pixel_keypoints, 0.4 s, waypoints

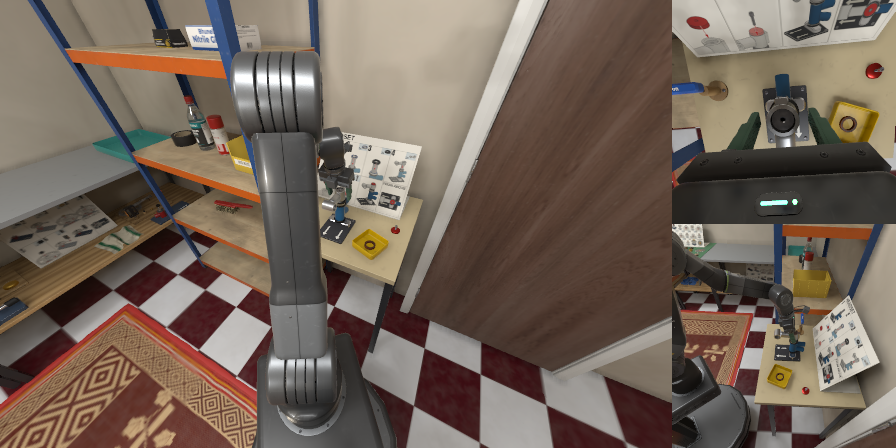R 13 -110 823, 12 54 83, 90 30 -33, 66. Base. Camera 624, 0 -74 -67

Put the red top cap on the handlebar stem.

R501401460494435466516444465 B500500500
